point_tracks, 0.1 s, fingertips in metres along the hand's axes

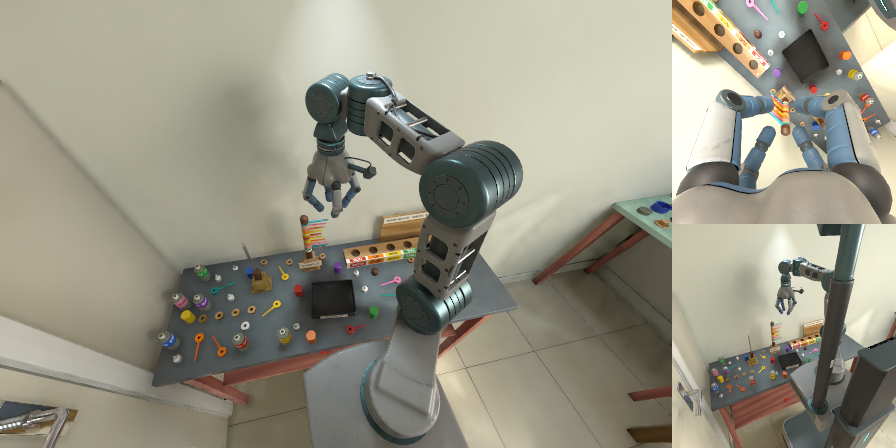R -11 -53 625, 0 68 73, -97 17 -16, 43, tips 0 -31 157, 31 0 157, 0 31 157, -31 0 157. Base. Camera 788, 0 -68 -73
0: (330.3, 164.0, 0.537)
1: (342.5, 201.2, 0.630)
2: (319.3, 205.0, 0.620)
3 thumb: (0.000, -0.031, 0.157)
4 index: (0.031, 0.000, 0.157)
5 middle: (0.000, 0.031, 0.157)
6 ring: (-0.031, 0.000, 0.157)
base: (0.000, 0.000, 0.000)

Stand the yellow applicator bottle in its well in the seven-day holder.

0: (330.3, 164.0, 0.538)
1: (342.5, 201.2, 0.631)
2: (319.3, 204.9, 0.621)
4 index: (0.031, 0.000, 0.158)
5 middle: (0.000, 0.031, 0.158)
6 ring: (-0.031, 0.000, 0.158)
base: (0.004, 0.000, 0.035)
